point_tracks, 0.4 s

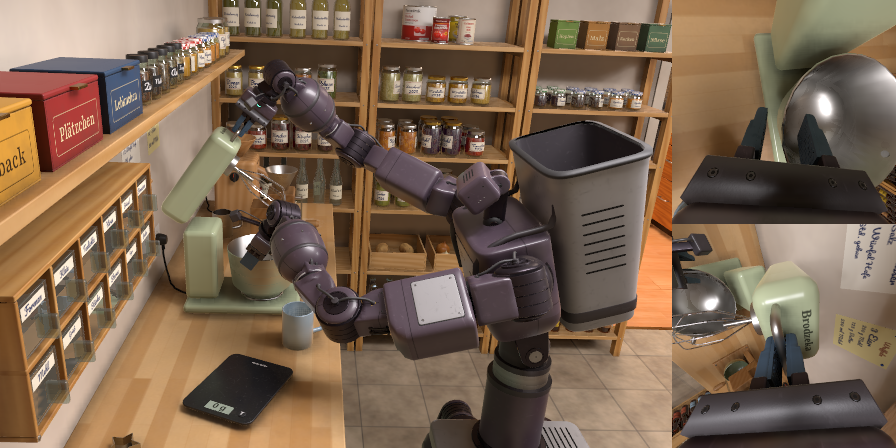R -253 -249 1595, -63 73 28, -78 -58 -24, 10. L -225 92 1621, -54 66 53, 29 -45 85, 40. Camera 838, 4 -94 -35
0: (266.0, 92.3, 1.562)
1: (243.3, 131.7, 1.598)
2: (234.1, 124.6, 1.591)
10: (272.5, 228.0, 1.558)
11: (255.2, 251.9, 1.646)
12: (246.2, 263.0, 1.596)

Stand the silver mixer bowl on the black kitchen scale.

0: (265.1, 92.5, 1.562)
1: (240.6, 130.6, 1.597)
2: (234.4, 125.8, 1.592)
10: (267.1, 237.2, 1.574)
11: (250.2, 260.4, 1.662)
12: (241.1, 271.6, 1.612)
